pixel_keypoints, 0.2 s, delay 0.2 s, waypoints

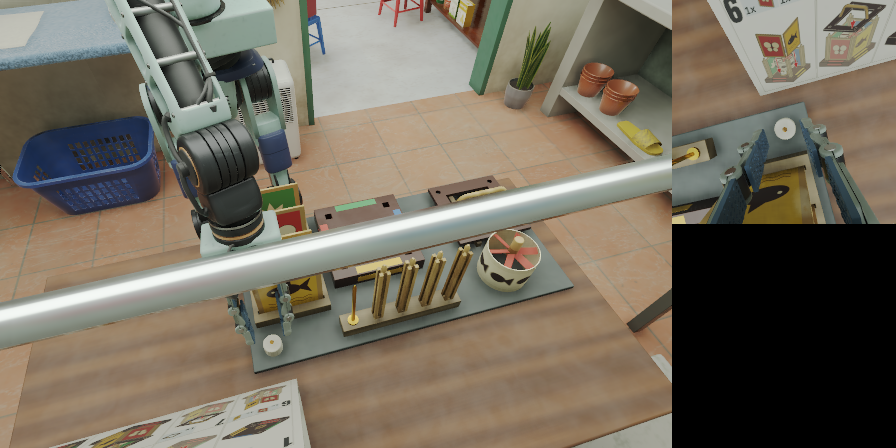R -105 152 590, 8 80 59, -96 21 -16, 42. Camera 1434, -1 -63 -77

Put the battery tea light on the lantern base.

R414564509450643507410659507
